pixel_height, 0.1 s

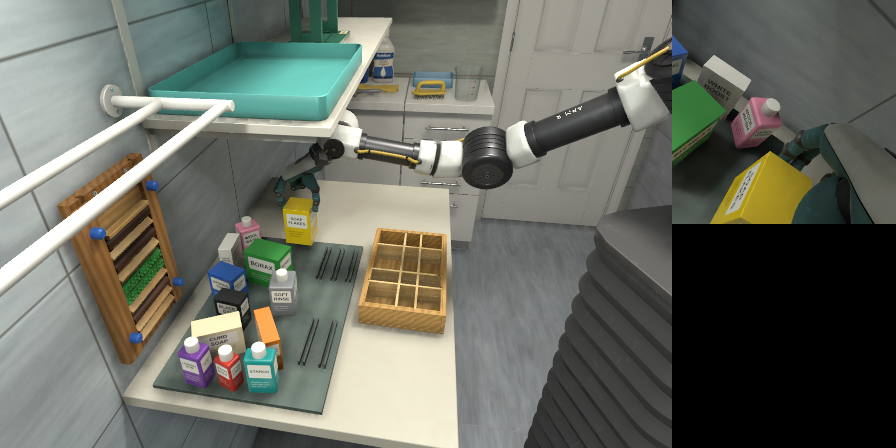R -102 550 956, 0 100 0, -97 0 23, 62, tips 15 8 125, 24 85 126, 6 85 125, -10 40 59, -21 40 53. Base. Camera 696, -1 54 84, 100 2 0

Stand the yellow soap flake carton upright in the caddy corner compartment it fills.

R313210149498472499486t501519498i499491500m500491499r500501499l500501498
